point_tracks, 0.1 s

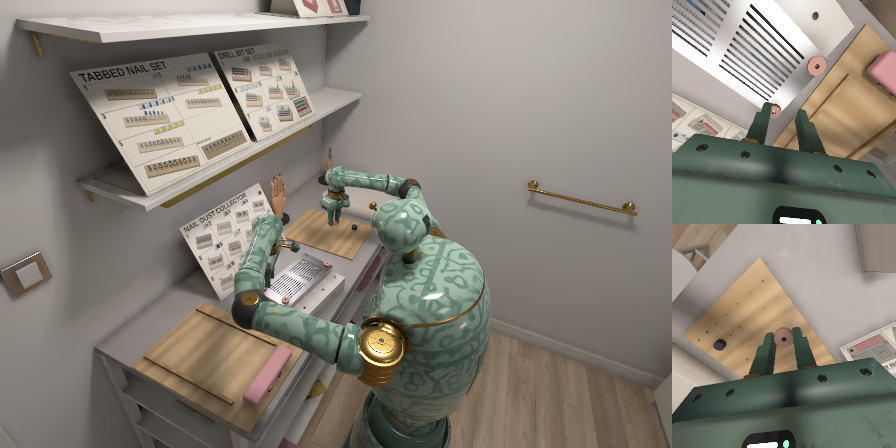R -9 -11 1509, -7 83 55, -75 32 -58, 25. L -222 184 1180, -8 84 54, -11 53 -84, 34. Base. Camera 971, 7 -83 -55
0: (334.9, 195.7, 1.444)
1: (336.8, 218.8, 1.522)
2: (328.8, 222.1, 1.496)
10: (267.2, 249.7, 1.115)
11: (266.0, 284.1, 1.157)
12: (270.4, 273.2, 1.202)
base: (0.000, 0.000, 0.000)

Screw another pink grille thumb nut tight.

0: (328.7, 199.0, 1.408)
1: (328.4, 223.3, 1.481)
2: (325.3, 225.1, 1.467)
10: (269.6, 250.8, 1.107)
11: (271.9, 285.2, 1.151)
12: (269.6, 274.2, 1.194)
